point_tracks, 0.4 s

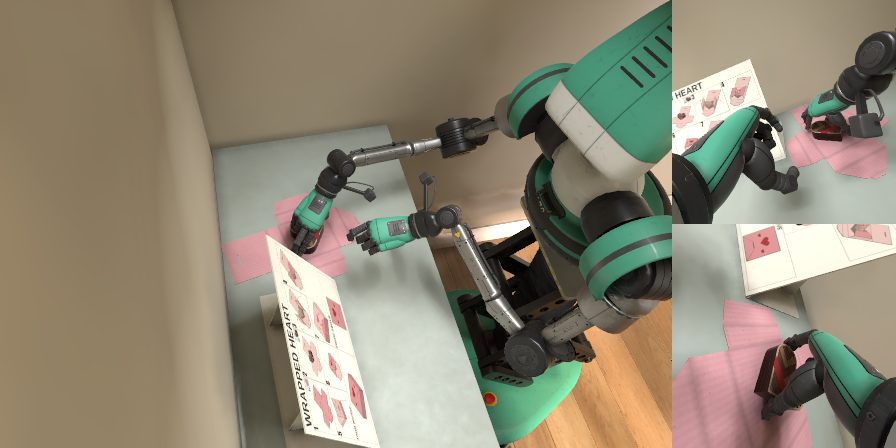R -73 31 1494, -27 52 81, -44 68 -59, 96, tips 15 -12 123, 23 106 124, 6 106 125, -10 41 63, -22 39 58. L 69 34 1367, -44 32 84, 88 -3 47, 41, tips 15 -8 117, 15 -85 118, 6 -44 75, -10 -40 66, -21 -39 59. Base. Camera 1263, 0 -57 -82
0: (318.6, 210.2, 1.397)
1: (317.2, 219.9, 1.528)
2: (296.7, 250.5, 1.460)
3: (0.015, -0.012, 0.123)
4: (0.023, 0.106, 0.124)
5: (0.006, 0.106, 0.125)
6: (-0.010, 0.041, 0.063)
7: (-0.022, 0.039, 0.058)
10: (389.9, 221.2, 1.266)
11: (374.6, 236.8, 1.381)
12: (352.8, 237.8, 1.352)
13: (0.015, -0.008, 0.117)
14: (0.015, -0.085, 0.118)
15: (0.006, -0.044, 0.075)
16: (-0.010, -0.040, 0.066)
17: (-0.021, -0.039, 0.059)
base: (0.000, 0.000, 0.000)

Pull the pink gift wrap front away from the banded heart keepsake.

0: (319.7, 207.7, 1.388)
1: (318.2, 217.6, 1.519)
2: (297.6, 248.3, 1.451)
6: (-0.010, 0.040, 0.066)
10: (389.9, 221.1, 1.266)
11: (374.7, 236.8, 1.381)
12: (352.9, 237.8, 1.352)
15: (0.006, -0.044, 0.074)
16: (-0.011, -0.040, 0.066)
17: (-0.021, -0.039, 0.060)
